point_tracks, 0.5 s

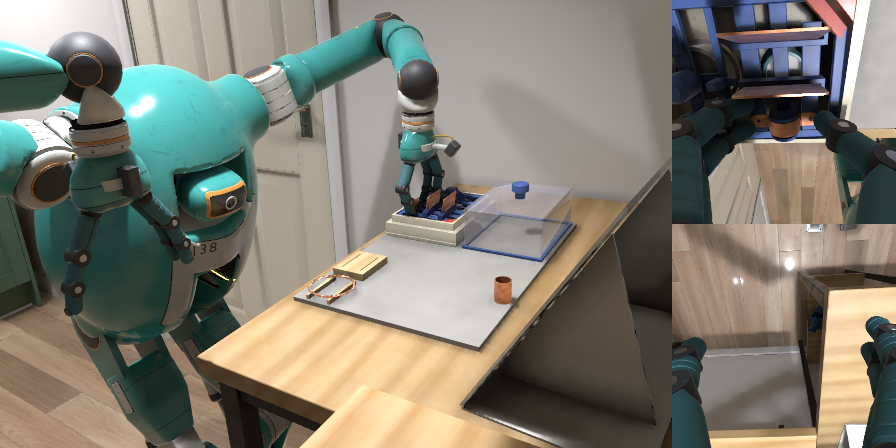R -240 58 681, 8 93 35, 57 -33 75, 126, tips 0 -75 146, 12 74 147, -12 74 147. L 162 -45 1138, 7 91 41, -65 35 -67, 48, tips 0 34 145, 12 -32 147, -12 -32 147. Base. Camera 437, -8 -93 -35
0: (108.1, 174.1, 0.639)
1: (73.4, 299.8, 0.627)
2: (178.4, 250.1, 0.736)
3: (0.000, -0.075, 0.146)
4: (0.012, 0.074, 0.147)
5: (-0.012, 0.074, 0.147)
10: (417.5, 140.7, 1.089)
11: (408.3, 206.0, 1.115)
12: (427.6, 194.5, 1.161)
13: (0.000, 0.034, 0.145)
14: (0.012, -0.032, 0.147)
15: (-0.012, -0.032, 0.147)
base: (0.000, 0.000, 0.000)

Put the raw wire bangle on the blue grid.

10: (413.0, 124.6, 1.063)
11: (401.8, 194.3, 1.078)
12: (424.4, 178.5, 1.147)
13: (0.000, 0.048, 0.145)
14: (0.012, -0.047, 0.147)
15: (-0.012, -0.047, 0.147)
